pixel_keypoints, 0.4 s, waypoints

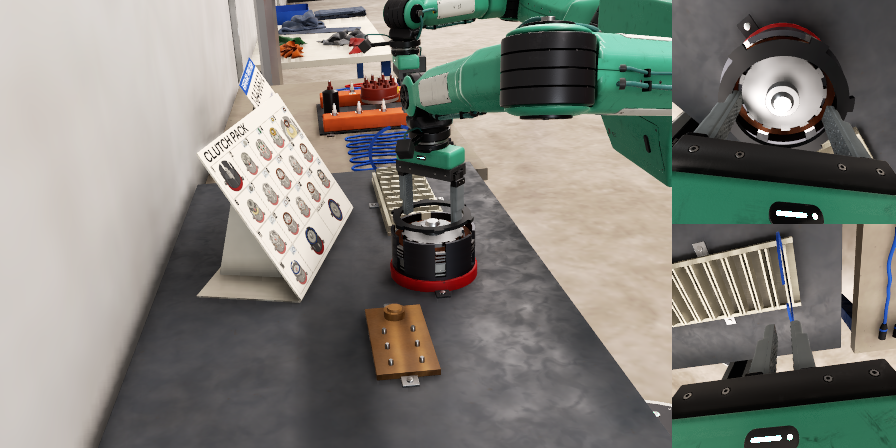R 165 -273 1653, 7 93 36, -4 -36 93, 16. L 166 -20 1237, 8 92 39, -74 -21 64, 90. Camera 1450, -7 -92 -39

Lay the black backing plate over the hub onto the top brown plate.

R567246503571327504568321504 L593393504568481505623502502
